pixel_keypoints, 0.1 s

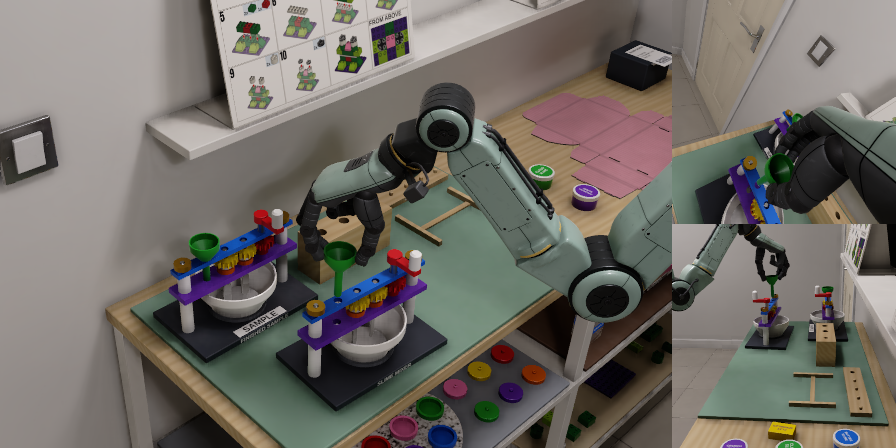R 5 38 1269, -5 82 57, -96 -21 21, 41, tips 20 24 149, 31 84 150, 8 84 150, -14 52 68. Base. Camera 1000, 3 -82 -57

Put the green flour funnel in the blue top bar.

R506435503518544504488535502t501510499i499495499m500495498r500500500
